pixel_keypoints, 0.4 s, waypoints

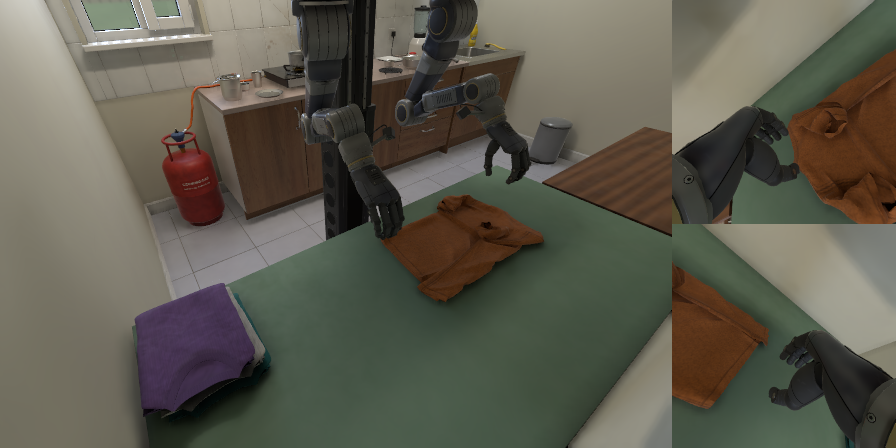R 107 1 697, 6 82 57, 54 45 -71, 47, tips 15 16 124, 21 78 125, 4 78 125, -13 79 122, -28 80 109. L 452 -135 844, 7 83 55, -55 -43 72, 48, tips 15 -15 124, 21 -78 125, 4 -78 125, -13 -78 122, -28 -81 110. Base. Camera 1354, -2 -79 -61

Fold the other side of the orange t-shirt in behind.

R547427500535488503557510496t500500500i500500500m500500500r500500500l500500500 L676372468654432469674444476t500499500i500500500m500501500r500500500l500501500 B500500500
